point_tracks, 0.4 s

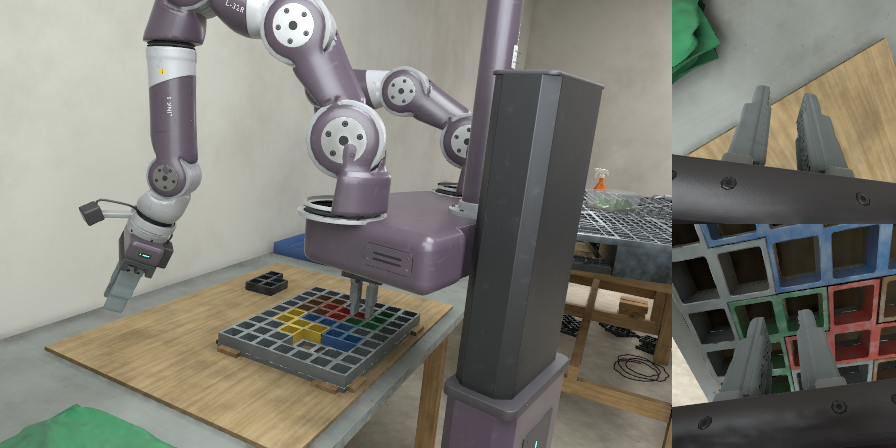R 58 190 1157, -8 97 21, -88 -17 45, 25. L -348 116 827, -49 84 22, -35 -43 83, 25. Base. Camera 496, 8 -98 -21
0: (366.4, 256.6, 1.132)
1: (370.4, 311.2, 1.147)
2: (352.2, 306.3, 1.167)
10: (145.5, 232.7, 0.800)
11: (114.5, 288.9, 0.846)
12: (114.6, 304.3, 0.808)
base: (0.000, 0.000, 0.000)

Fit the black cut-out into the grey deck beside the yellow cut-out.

0: (343.6, 242.8, 1.185)
1: (349.0, 294.1, 1.208)
2: (329.8, 291.8, 1.213)
10: (145.6, 232.7, 0.800)
11: (114.5, 288.8, 0.846)
12: (114.6, 304.2, 0.808)
